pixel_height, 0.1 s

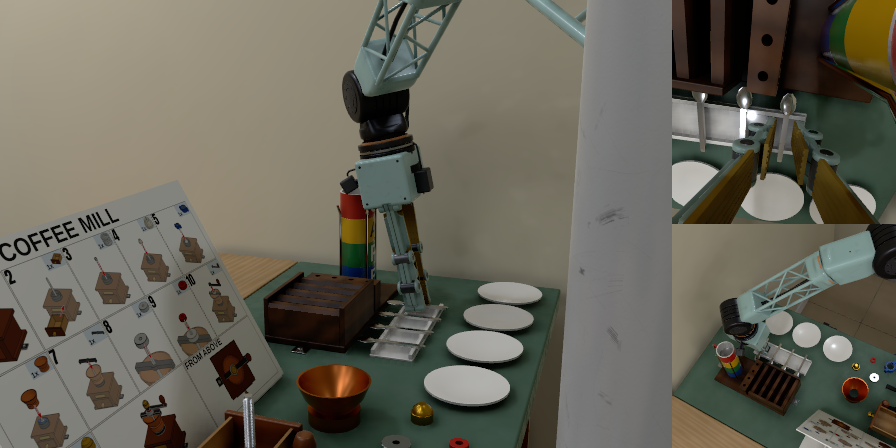R 129 421 1170, 20 98 -7, 33 0 94, 23. Base. Camera 454, 0 25 97, 100 1 0

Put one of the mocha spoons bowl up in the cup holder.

R415293033501500500477 B500500500
